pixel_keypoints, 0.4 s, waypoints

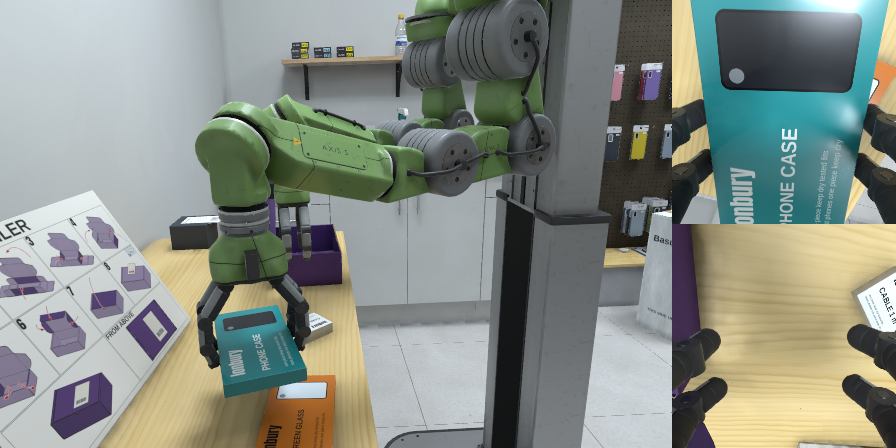R -82 49 912, 5 98 19, 17 18 -97, 79, tips 18 -47 147, 18 48 147, -18 48 147, -18 -48 146. L -105 151 584, 3 96 26, 95 -11 29, 89, tips 18 53 147, 18 -52 148, -18 -52 148, -18 53 147. Base. Camera 404, -4 -96 -26

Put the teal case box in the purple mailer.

R455446500457525503461543497t500500500i500500500m500500500r500500500 L445498504484617517417645492t500494500i500510500m500508500r500489500 B500500500
